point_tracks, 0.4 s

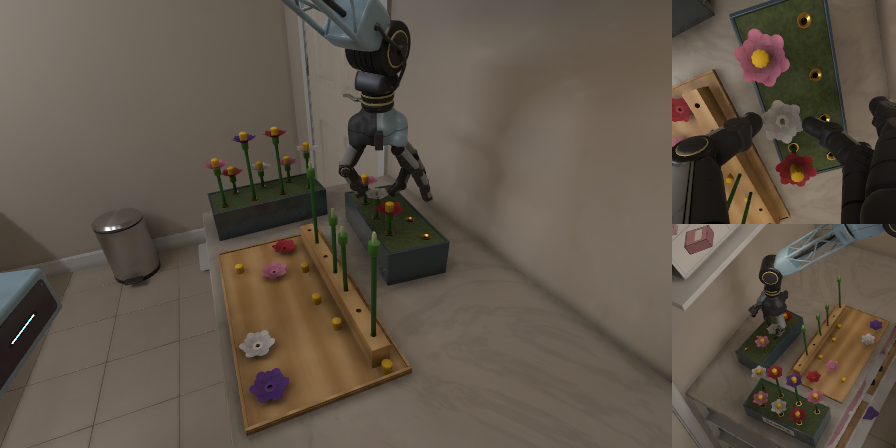R 89 -78 768, 7 78 63, 100 -2 -8, 46, tips 0 -37 176, 30 101 173, 0 32 178, -30 100 174. Camera 479, -5 -86 -51
0: (376.6, 134.1, 0.693)
1: (361.2, 186.9, 0.771)
2: (392.0, 185.8, 0.765)
3: (0.000, -0.037, 0.176)
4: (0.030, 0.101, 0.173)
5: (0.000, 0.032, 0.178)
6: (-0.030, 0.100, 0.174)

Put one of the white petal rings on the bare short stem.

0: (376.8, 133.9, 0.693)
1: (358.3, 186.9, 0.771)
2: (395.2, 185.6, 0.765)
3: (0.000, -0.044, 0.176)
4: (0.030, 0.111, 0.167)
5: (0.000, 0.039, 0.177)
6: (-0.030, 0.110, 0.168)
